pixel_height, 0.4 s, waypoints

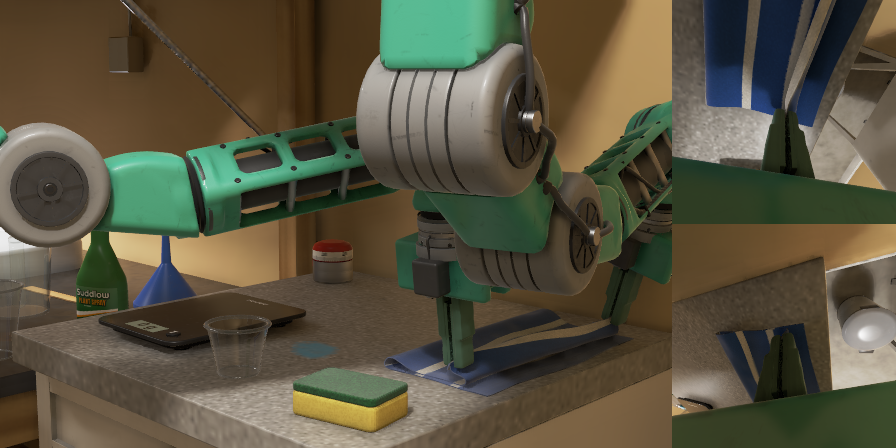R 335 308 1198, -16 95 26, 69 30 -66, 2. L 127 308 1013, 9 99 9, 72 0 -70, 2. Base. Camera 324, 0 15 99, 100 0 0

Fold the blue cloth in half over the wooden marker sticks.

R611330009501501500498 L459376009501500499498 B500500500
